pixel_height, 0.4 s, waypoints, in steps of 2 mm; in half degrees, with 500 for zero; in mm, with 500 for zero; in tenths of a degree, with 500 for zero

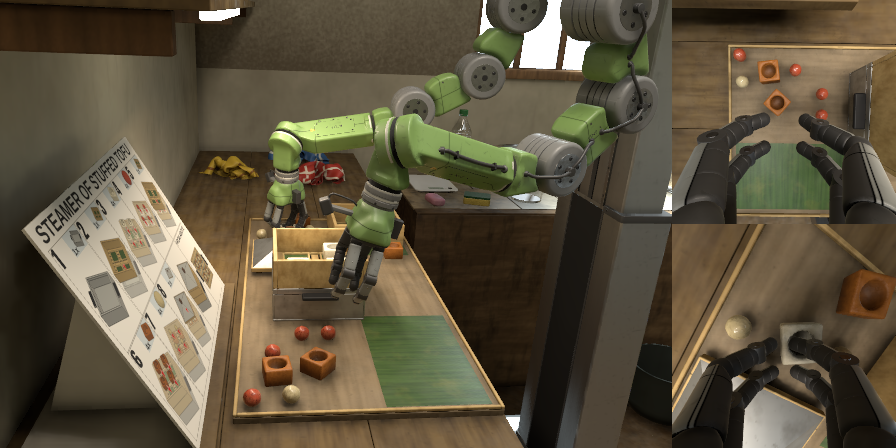R -108 551 1473, -2 98 18, 77 -10 63, 12, tips 18 -14 146, 18 14 146, -18 15 146, -18 -14 146. L 35 427 891, -29 96 -3, -10 1 100, 31, tips 18 23 146, 18 -24 146, -18 -23 147, -18 23 147. Base. Camera 1369, 1 34 94, 100 -4 0

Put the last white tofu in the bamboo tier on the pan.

R284229409500500500492t500505500i500496500m500496500r500504500 L345285471t500500500i500500500m500500500r500500500 B500500500
